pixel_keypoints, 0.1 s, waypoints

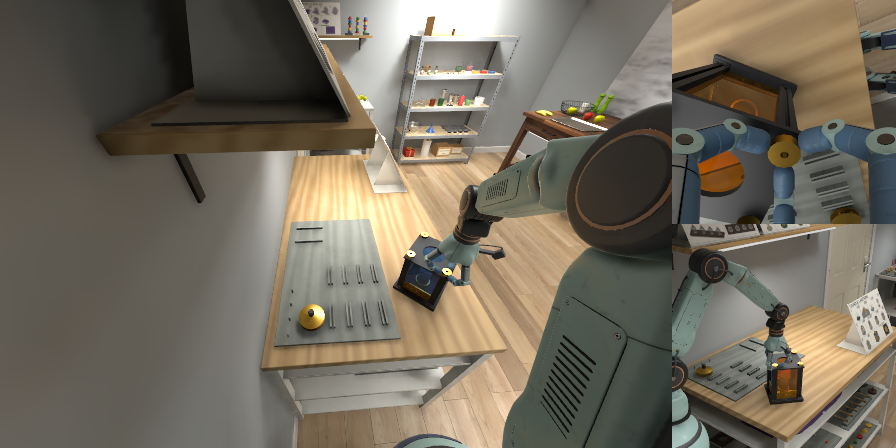R 318 145 650, 0 75 66, -73 45 -51, 28, tips 0 -21 132, 19 11 133, -19 11 132. Base. Head -5 41. Camera 712, 0 -75 -66

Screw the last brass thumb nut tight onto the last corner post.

R623530499609565501607580498t500501500i498499501m504498500 B500500500 E502500
